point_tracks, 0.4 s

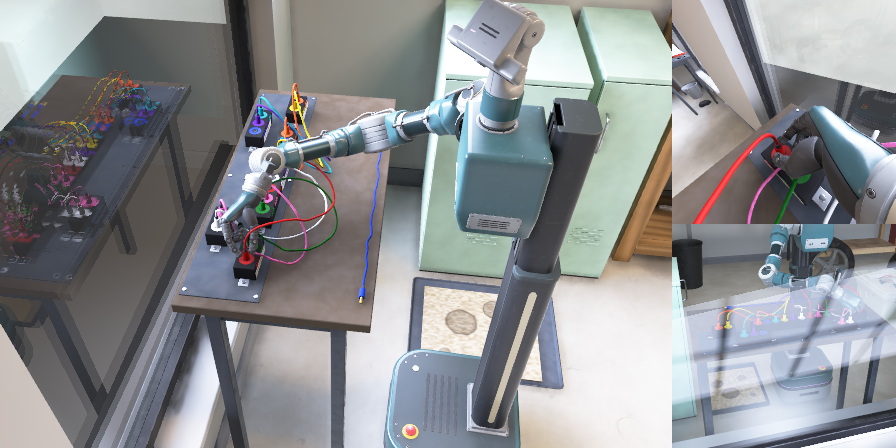R -213 62 1468, 24 97 -1, -94 23 -26, 6, tips 15 32 124, 16 62 125, 7 44 70, -10 41 64, -22 39 56. Base. Camera 1120, 0 -73 -69
0: (231.6, 199.6, 1.469)
1: (249.3, 248.0, 1.471)
2: (238.7, 250.6, 1.464)
3: (0.015, 0.032, 0.124)
4: (0.016, 0.062, 0.125)
5: (0.007, 0.044, 0.070)
6: (-0.010, 0.041, 0.064)
7: (-0.022, 0.039, 0.056)
base: (0.000, 0.000, 0.000)

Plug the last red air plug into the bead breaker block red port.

0: (228.8, 187.1, 1.461)
1: (247.7, 235.4, 1.463)
2: (235.0, 238.5, 1.455)
3: (0.015, 0.029, 0.124)
4: (0.015, 0.064, 0.125)
5: (0.006, 0.044, 0.073)
6: (-0.010, 0.041, 0.066)
7: (-0.021, 0.039, 0.061)
